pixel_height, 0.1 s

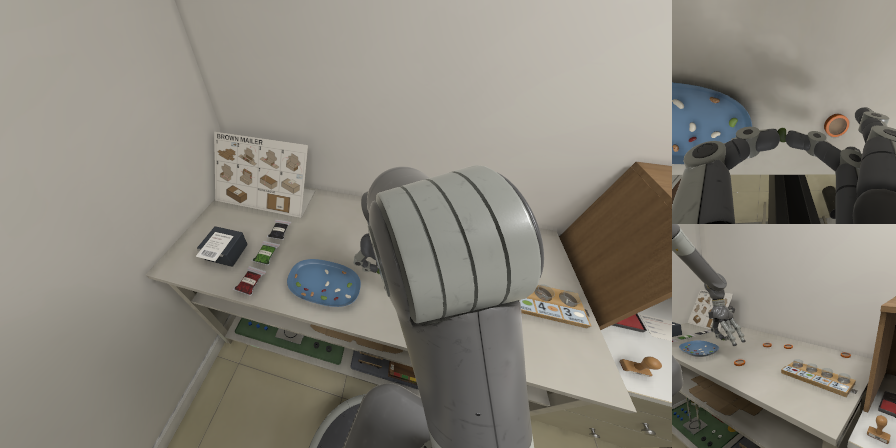R 138 674 425, 11 99 -2, 98 -11 -19, 7, tips 0 -18 158, 30 100 174, 0 12 160, -30 101 174. Base. Camera 764, 0 73 68, 100 0 0

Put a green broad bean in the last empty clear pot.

R396272091500503500493t500502499i500500500m500496498r500500500 B500500500
